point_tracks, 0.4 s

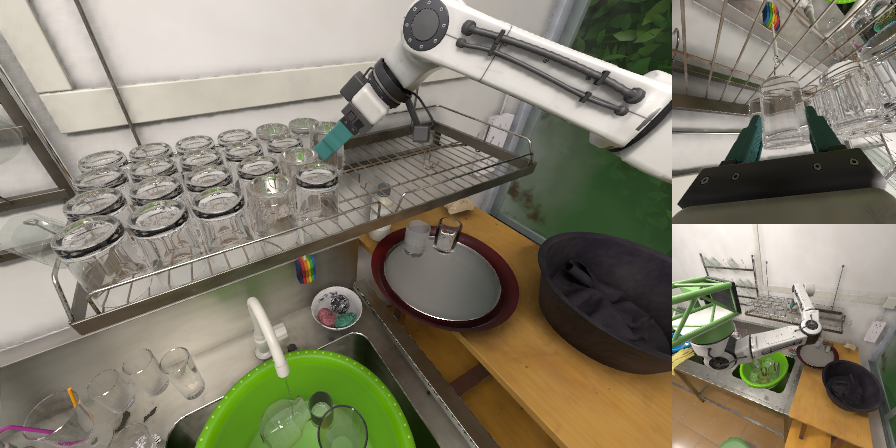R -10 -143 509, -65 45 61, -29 59 -75, 59. Base. Head -15 38. Camera 1011, 0 -79 -62
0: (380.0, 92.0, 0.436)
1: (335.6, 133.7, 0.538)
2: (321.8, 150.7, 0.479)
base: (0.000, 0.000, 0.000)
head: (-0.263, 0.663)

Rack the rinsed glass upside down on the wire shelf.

0: (371.8, 99.7, 0.442)
1: (330.3, 138.5, 0.549)
2: (314.0, 158.1, 0.482)
